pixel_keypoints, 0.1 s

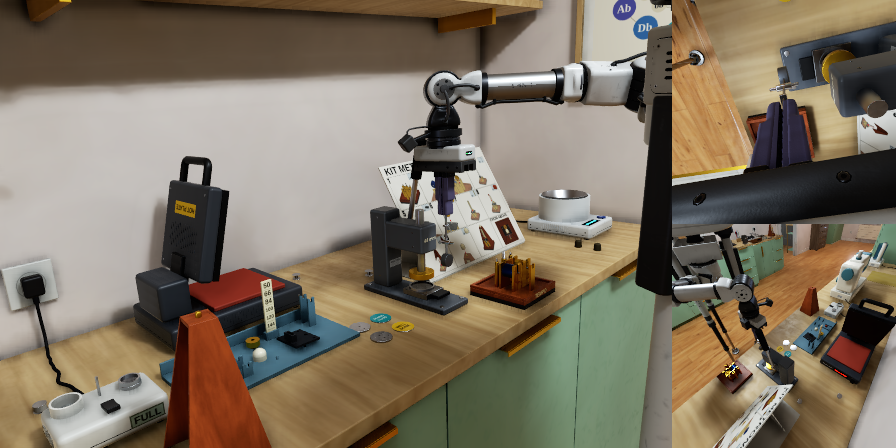R 212 -30 1011, 7 98 20, -66 -10 74, 1. Camera 446, -7 -97 -24

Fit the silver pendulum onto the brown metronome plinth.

R635378517639470520632470516
